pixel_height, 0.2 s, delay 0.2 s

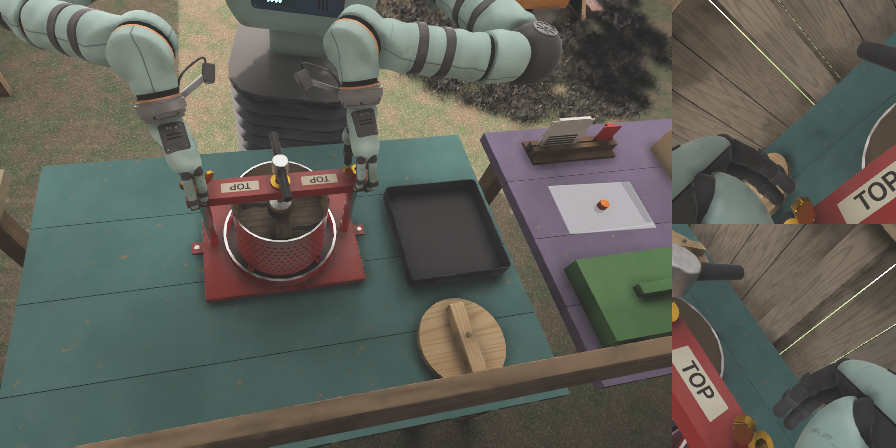R -158 559 394, 0 100 -1, 39 -1 -92, 40, tips 13 13 104, 18 66 105, 4 65 105. L 89 560 441, 0 100 0, -34 0 94, 41, tips 13 -12 105, 18 -65 105, 4 -66 105. Base. Camera 775, 9 85 52, 99 -10 0

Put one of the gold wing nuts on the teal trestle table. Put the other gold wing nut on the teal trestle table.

R198183212500500500487t500505500i500492500m500492500 L354169211500499500486t500494500i500508500m500508500 B500500500
